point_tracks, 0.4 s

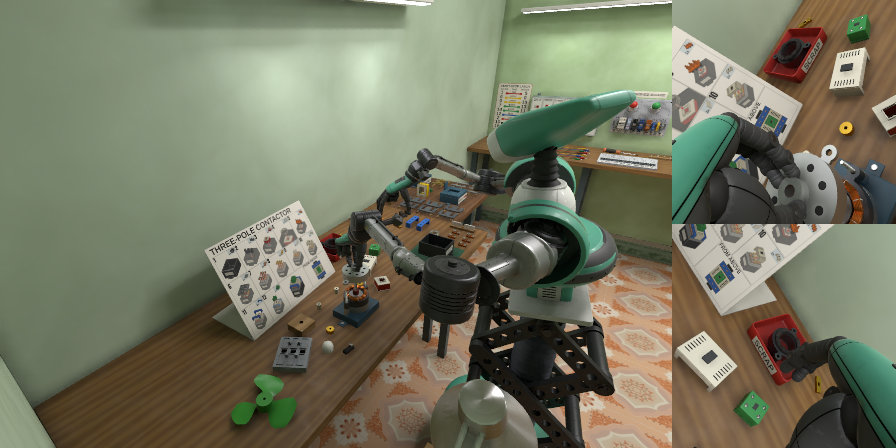R 219 -48 1362, 3 89 45, -99 -2 12, 88, tips 15 -5 125, 24 98 125, 7 98 126, -10 40 66, -21 39 59. L 58 122 1098, 2 90 43, 34 40 -85, 17, tips 16 -30 124, 24 -61 125, 6 -62 126, -10 -43 56, -22 -42 51. Base. Camera 1578, -4 -90 -44
0: (395.2, 179.6, 1.308)
1: (408.6, 210.4, 1.355)
2: (379.3, 209.9, 1.368)
3: (0.015, -0.005, 0.125)
4: (0.024, 0.098, 0.125)
5: (0.007, 0.098, 0.126)
6: (-0.010, 0.040, 0.066)
7: (-0.021, 0.039, 0.059)
10: (354.4, 227.8, 1.046)
11: (356.8, 266.6, 1.083)
12: (352.0, 260.6, 1.114)
13: (0.016, -0.030, 0.124)
14: (0.024, -0.061, 0.125)
15: (0.006, -0.062, 0.126)
16: (-0.010, -0.043, 0.056)
17: (-0.022, -0.042, 0.051)
base: (0.000, 0.000, 0.000)

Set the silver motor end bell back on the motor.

0: (395.2, 179.7, 1.308)
1: (408.7, 210.4, 1.355)
2: (379.2, 209.9, 1.368)
7: (-0.021, 0.040, 0.059)
10: (354.3, 231.0, 1.051)
11: (355.8, 268.3, 1.094)
12: (352.9, 264.7, 1.112)
13: (0.018, -0.051, 0.117)
14: (0.022, -0.051, 0.121)
15: (0.006, -0.051, 0.121)
16: (-0.011, -0.042, 0.056)
